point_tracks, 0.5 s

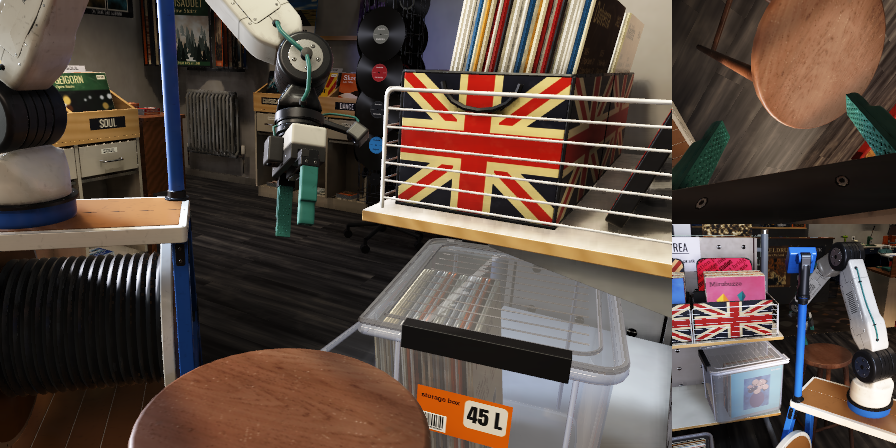R -57 -2 748, -4 98 -17, 33 -15 -93, 110. Camera 726, 2 -96 -28
0: (297.8, 136.9, 0.768)
1: (281.5, 228.3, 0.809)
2: (306.0, 214.0, 0.687)

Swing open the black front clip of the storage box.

0: (326.0, 185.4, 0.746)
1: (345.1, 265.3, 0.817)
2: (335.6, 280.8, 0.688)
